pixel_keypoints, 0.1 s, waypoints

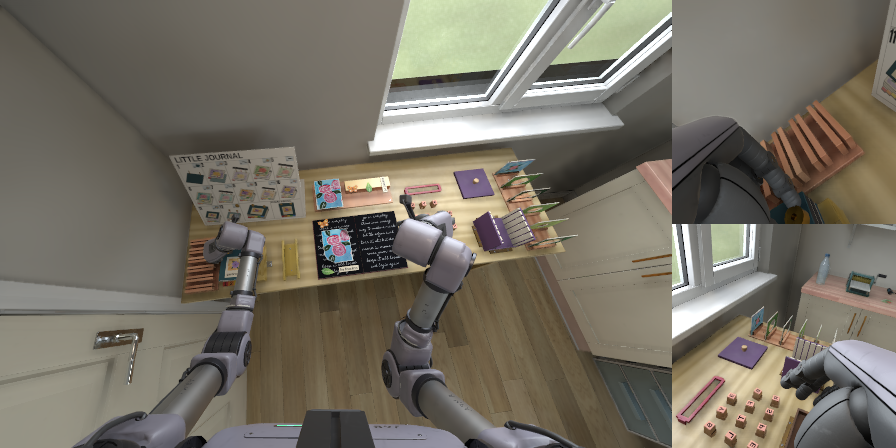R 234 -10 618, -8 -6 100, 98 -16 7, 96, tips 15 -12 123, 26 105 124, 5 106 125, -16 106 122, -40 102 103. L -420 105 853, -1 37 93, 99 -12 6, 4, tips 14 -31 124, 21 -57 126, 5 -43 65, -12 -41 57, -27 -39 53. Base. Camera 1722, 0 -37 -93

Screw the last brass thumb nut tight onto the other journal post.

R608497500 L376526501394539500390539501t503486496i499513495m500500498r500499498l500500499 B500501500
